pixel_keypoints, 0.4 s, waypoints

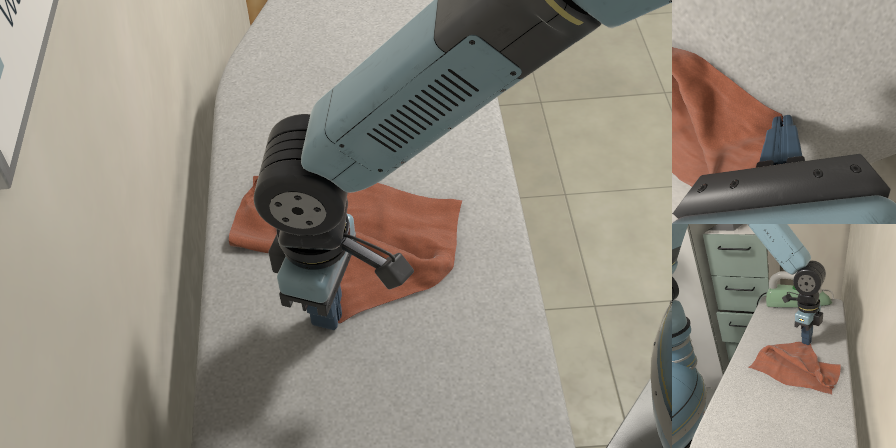R -11 96 973, 7 63 78, -32 75 -58, 2. Camera 1704, -7 -63 -77

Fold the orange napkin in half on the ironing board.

R479528497493614498486644496
